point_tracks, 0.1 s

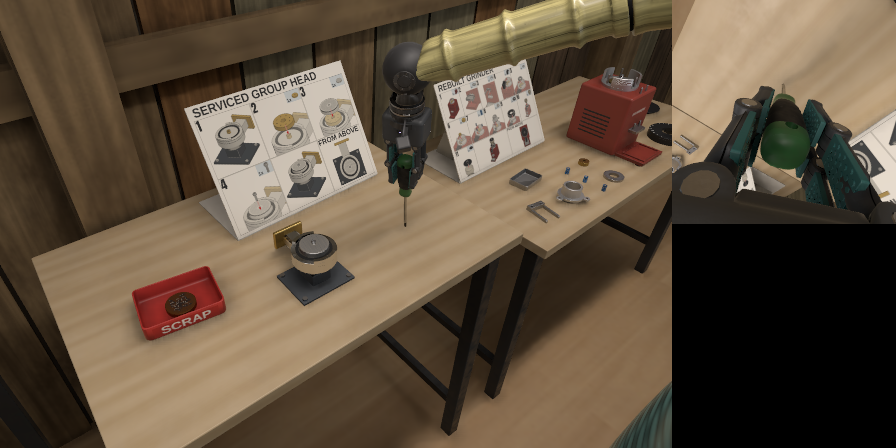R 143 -106 1010, 9 69 72, -88 -28 37, 31. Camera 704, -2 -79 -62
0: (405.8, 122.1, 0.923)
1: (416.5, 174.1, 1.000)
2: (393.3, 168.1, 1.019)

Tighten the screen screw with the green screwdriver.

0: (406.1, 118.7, 0.920)
1: (414.9, 170.6, 0.999)
2: (395.8, 165.7, 1.014)
